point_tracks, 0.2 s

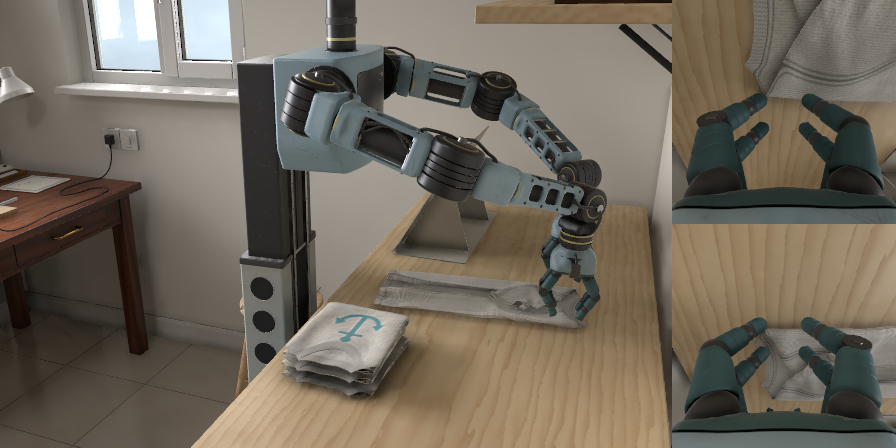R 456 165 1327, -1 94 35, -96 -11 27, 34, tips 19 -25 131, 19 25 131, -19 25 131, -19 -25 131. L 512 105 1494, -1 94 34, -96 -11 26, 35, tips 19 26 131, 19 -25 131, -19 -26 131, -19 26 131. Base. Camera 1483, -2 -94 -34
0: (573.4, 250.6, 1.286)
1: (579.8, 308.5, 1.320)
2: (551.1, 304.6, 1.335)
3: (0.019, -0.025, 0.131)
4: (0.019, 0.025, 0.131)
5: (-0.019, 0.025, 0.131)
6: (-0.019, -0.025, 0.131)
10: (572.0, 219.6, 1.452)
11: (551.9, 268.6, 1.501)
12: (577.8, 271.8, 1.487)
13: (0.019, 0.026, 0.131)
14: (0.019, -0.025, 0.131)
15: (-0.019, -0.026, 0.131)
16: (-0.019, 0.026, 0.131)
base: (0.000, 0.000, 0.000)

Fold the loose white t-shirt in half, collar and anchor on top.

0: (572.4, 258.7, 1.292)
1: (578.3, 316.2, 1.327)
2: (549.7, 312.0, 1.341)
6: (-0.019, -0.026, 0.131)
10: (570.7, 226.8, 1.459)
11: (550.5, 275.5, 1.507)
12: (576.3, 278.7, 1.493)
15: (-0.019, -0.025, 0.131)
